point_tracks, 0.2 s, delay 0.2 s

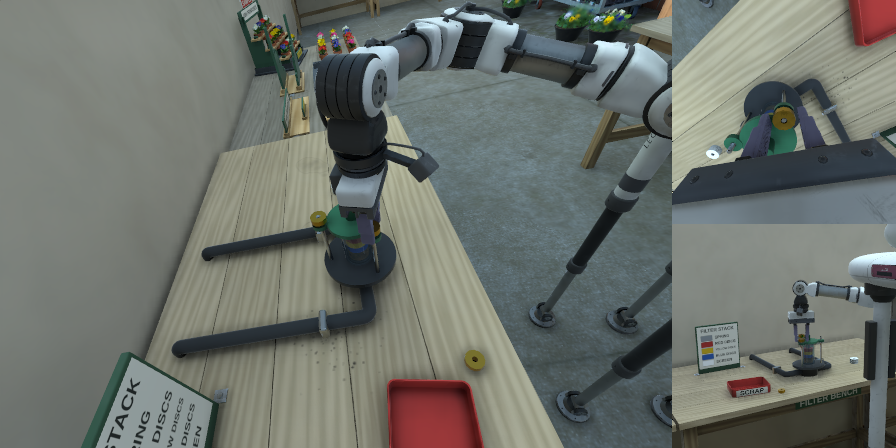R 57 4 487, 18 69 70, -28 72 -64, 37. Base. Camera 534, -19 -69 -70
0: (361.2, 164.2, 0.403)
1: (373.4, 213.0, 0.506)
2: (366.3, 238.5, 0.469)
base: (0.000, 0.000, 0.000)

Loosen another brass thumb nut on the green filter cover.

0: (361.3, 164.3, 0.403)
1: (385.3, 218.3, 0.492)
2: (354.3, 232.4, 0.483)
